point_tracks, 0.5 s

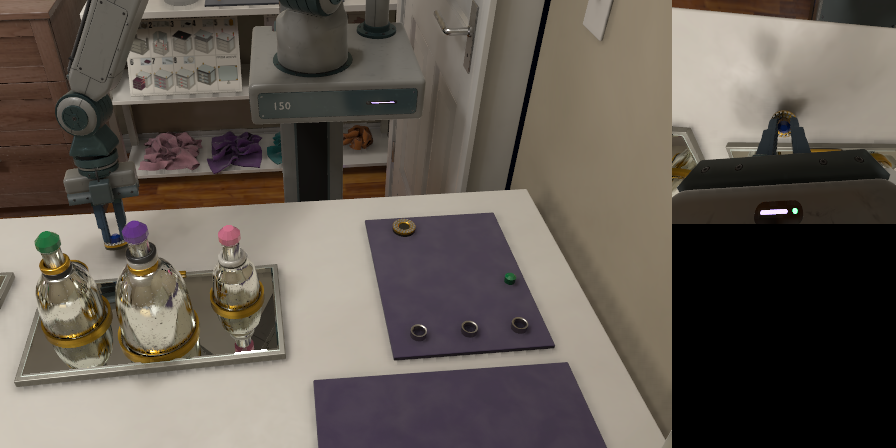R -387 16 1118, 5 88 48, 97 -16 19, 17. Base. Camera 769, 0 -77 -63
0: (98.3, 169.0, 1.061)
1: (102.7, 233.6, 1.114)
2: (124.7, 230.2, 1.122)
base: (0.000, 0.000, 0.000)

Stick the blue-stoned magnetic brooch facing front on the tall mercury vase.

0: (110.0, 160.2, 1.085)
1: (117.1, 230.5, 1.097)
2: (129.1, 228.6, 1.101)
